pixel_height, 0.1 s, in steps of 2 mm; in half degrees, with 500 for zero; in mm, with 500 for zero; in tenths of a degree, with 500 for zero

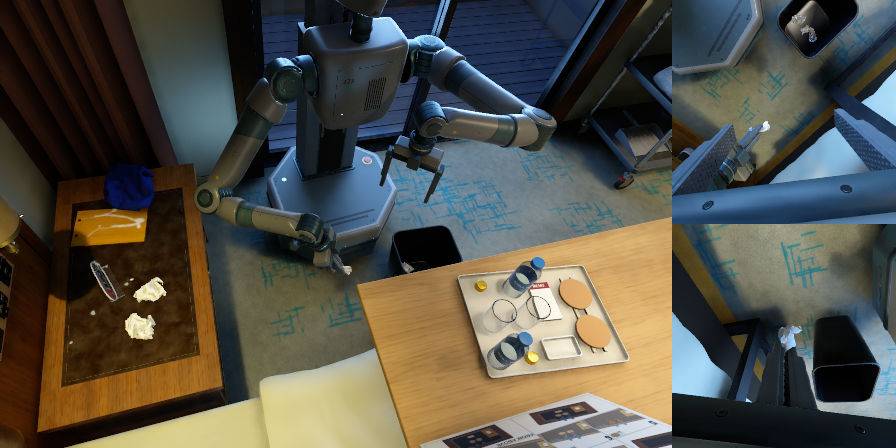R 135 1320 696, 45 89 -6, 12 0 99, 2. L 293 994 800, -3 100 -8, 92 0 -39, 128. Base. Camera 1769, 7 83 55, 100 -9 0

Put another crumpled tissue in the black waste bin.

R359261215500481500498 L404188388 B500500500
